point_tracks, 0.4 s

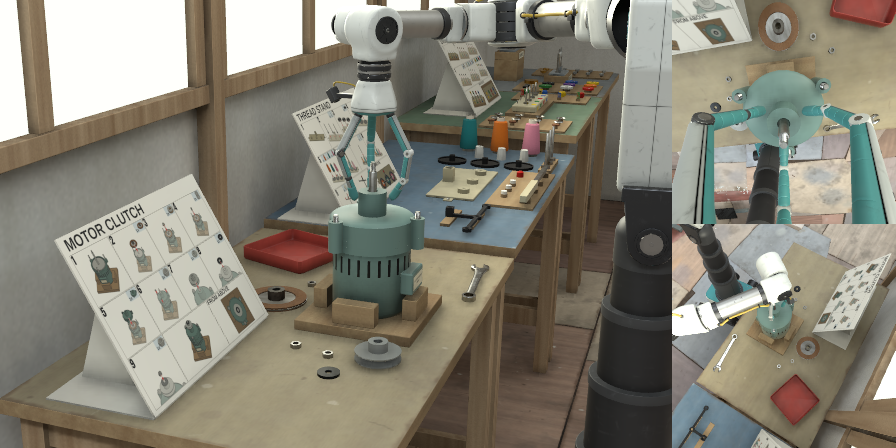R 67 -60 1724, 0 96 29, 85 -15 51, 64, tips 0 -38 199, 33 19 199, -33 19 199. Base. Camera 696, 1 -96 -29
0: (372.6, 124.9, 1.690)
1: (352.4, 193.4, 1.703)
2: (390.7, 187.1, 1.746)
3: (0.000, -0.038, 0.199)
4: (0.033, 0.019, 0.199)
5: (-0.033, 0.019, 0.199)
base: (0.000, 0.000, 0.000)

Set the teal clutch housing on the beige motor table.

0: (372.7, 130.7, 1.693)
1: (353.0, 198.9, 1.707)
2: (390.1, 192.8, 1.748)
3: (0.000, -0.036, 0.199)
4: (0.031, 0.018, 0.199)
5: (-0.031, 0.018, 0.199)
